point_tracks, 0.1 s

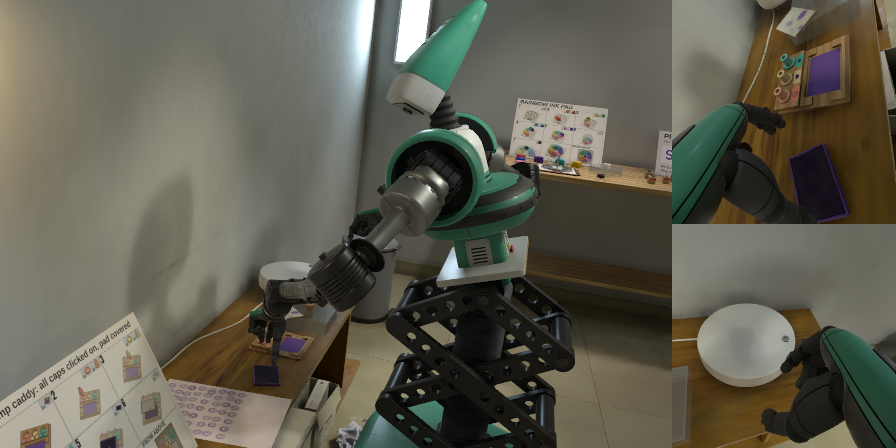R 67 56 2118, -41 91 -4, -65 -26 71, 28, tips 15 17 124, 15 77 125, 6 43 74, -10 41 66, -22 39 59. L -162 304 1665, -15 95 26, 28 29 -91, 96, tips 15 11 123, 24 -104 124, 6 -105 125, -10 -40 66, -21 -39 59. Base. Camera 831, 10 -96 -27
0: (372.4, 205.9, 2.122)
1: (362.0, 243.4, 2.101)
2: (351.4, 239.0, 2.135)
3: (0.015, 0.017, 0.124)
4: (0.015, 0.077, 0.125)
5: (0.006, 0.043, 0.074)
6: (-0.010, 0.041, 0.066)
7: (-0.022, 0.039, 0.059)
10: (274.9, 302.3, 1.633)
11: (273.3, 359.2, 1.612)
12: (264.0, 337.2, 1.717)
13: (0.015, 0.011, 0.123)
14: (0.024, -0.104, 0.124)
15: (0.006, -0.105, 0.125)
16: (-0.010, -0.040, 0.066)
17: (-0.021, -0.039, 0.059)
base: (0.000, 0.000, 0.000)

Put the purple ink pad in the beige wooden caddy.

0: (372.4, 205.8, 2.122)
1: (362.0, 243.4, 2.101)
2: (351.5, 239.0, 2.135)
4: (0.016, 0.076, 0.125)
7: (-0.021, 0.039, 0.059)
10: (273.7, 311.2, 1.627)
11: (269.3, 368.3, 1.603)
12: (265.6, 346.0, 1.713)
16: (-0.010, -0.040, 0.065)
17: (-0.022, -0.039, 0.059)
